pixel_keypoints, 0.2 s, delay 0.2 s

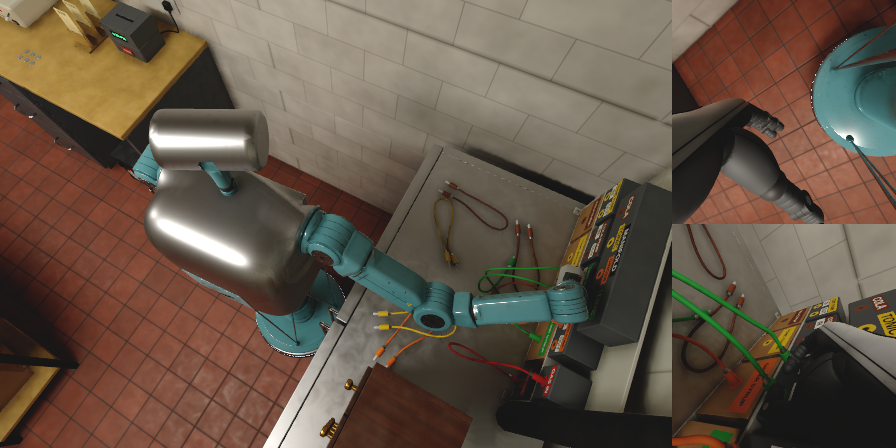R 586 173 1027, 36 50 78, 46 -83 32, 10, tips 21 29 106, 18 64 108, 6 45 64. L -372 100 1739, -25 90 35, -16 32 -93, 96, tips 15 12 123, 21 -106 124, 4 -106 125. Base. Camera 2282, -5 -39 -92

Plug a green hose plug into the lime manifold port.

R729567492723605492727585494t497497500i499503500m500499509 Lm500500500 B500500500
